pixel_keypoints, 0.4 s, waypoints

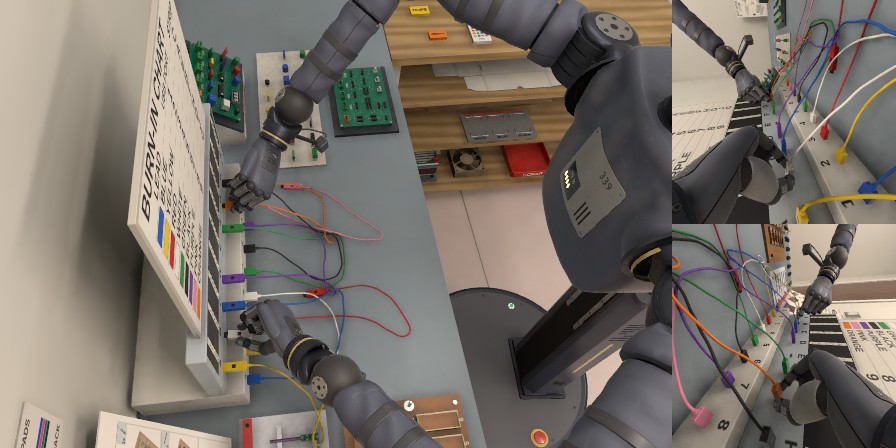R -198 -43 1043, -74 49 47, 14 79 -60, 1, tips 14 36 124, 16 59 126, 6 45 63, -10 43 56, -22 42 51. L -157 185 900, -84 27 48, 3 89 -45, 2, tips 14 -34 124, 16 -58 125, 7 -45 63, -11 -43 56, -22 -42 51. Base. Camera 992, 2 -53 -85

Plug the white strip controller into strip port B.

R440418500398462498398470502t502518494i503482493m500500500r500500500l500500500 L466642501409668502409653500t502494498i501505498m500500501r500500500l501501501 B500500500
